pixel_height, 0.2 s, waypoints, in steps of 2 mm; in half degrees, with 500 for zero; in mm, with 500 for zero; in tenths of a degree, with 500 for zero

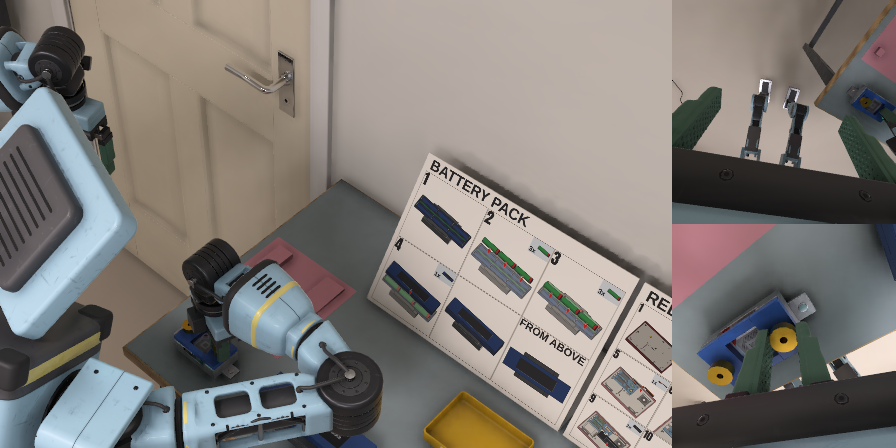R -171 1534 1148, 0 100 0, 45 0 -89, 23. L -405 1282 1350, 0 100 0, 91 0 -42, 110. Base. Camera 2437, 1 73 68, 100 -2 0

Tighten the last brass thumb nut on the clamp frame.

R219347451500553500496 L077155577 B500500500
